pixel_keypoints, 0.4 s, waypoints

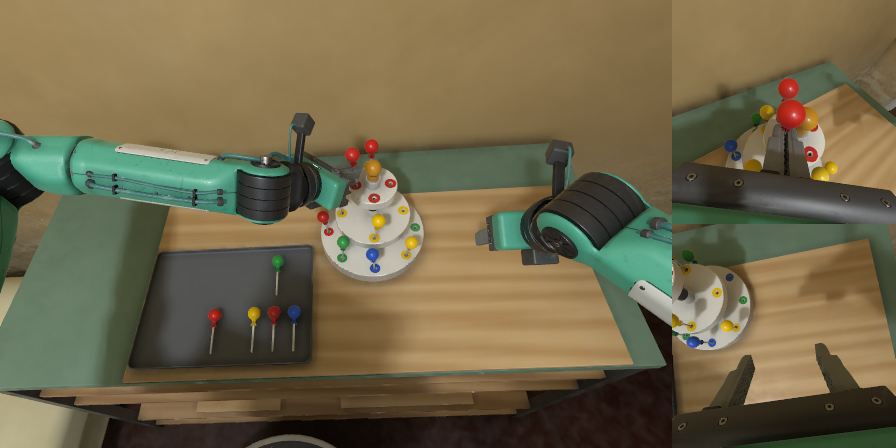R 266 20 591, 5 13 99, 100 -6 -4, 70. L 28 -93 682, 61 -23 76, 75 49 -45, 2. Base. Camera 763, -7 -55 -83

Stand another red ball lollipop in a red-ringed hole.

R707504500 L469436500517424502510418499 B500500500
